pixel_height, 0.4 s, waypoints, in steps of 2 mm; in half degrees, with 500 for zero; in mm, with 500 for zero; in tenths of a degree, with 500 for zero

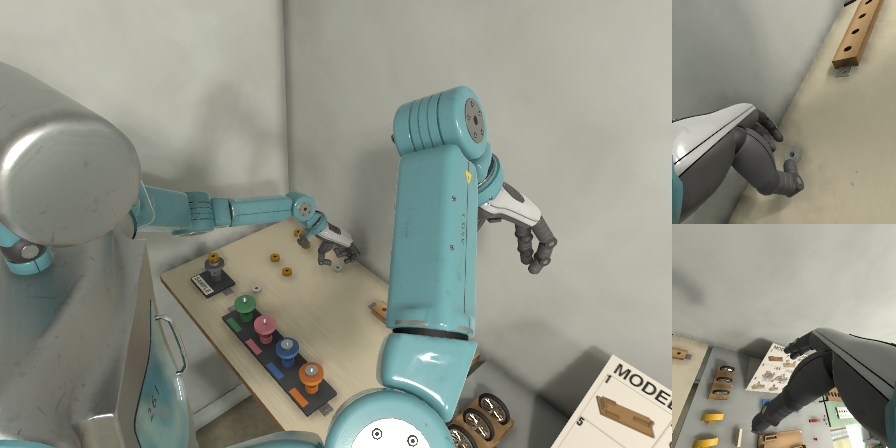R 201 375 440, 0 100 0, 98 0 22, 96, tips 15 -12 123, 21 106 124, 4 106 125. L 31 851 984, -1 100 -1, -98 -1 -19, 21, tips 17 -22 107, 17 -71 108, 7 -44 74. Base. Camera 1670, 2 59 81, 100 -3 0

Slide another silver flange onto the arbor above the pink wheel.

R487264648 L336270397501500500501t500500500i500500500m500500500 B500500500
